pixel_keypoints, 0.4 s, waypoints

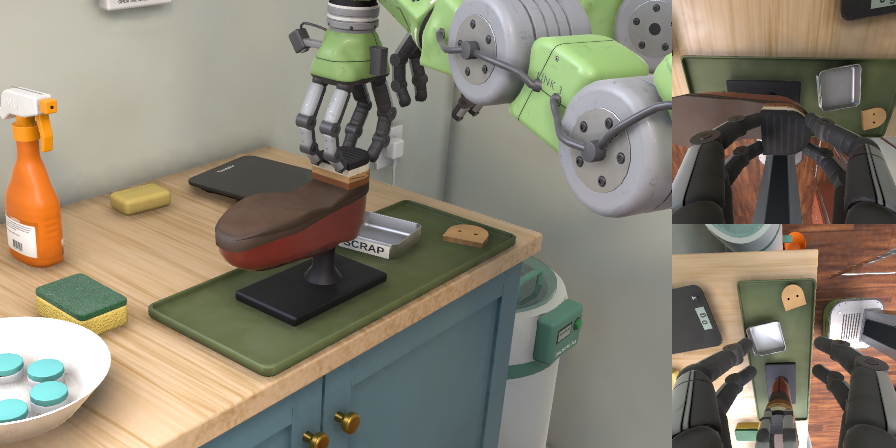R 135 -161 1241, -5 92 38, 76 28 -59, 68, tips 18 -42 147, 18 42 147, -18 42 147, -18 -42 147. L 11 -86 1142, -5 92 38, 65 -26 71, 44, tips 20 29 146, 18 -30 146, -18 -30 146, -18 29 146. Base. Camera 530, 5 -92 -38

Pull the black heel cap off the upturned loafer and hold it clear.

R610177498574304500632326498t500500500i500501500m500501500r500499500 L516241501521383495495394504t498464483i500552470m500551470r500450472 B500500500
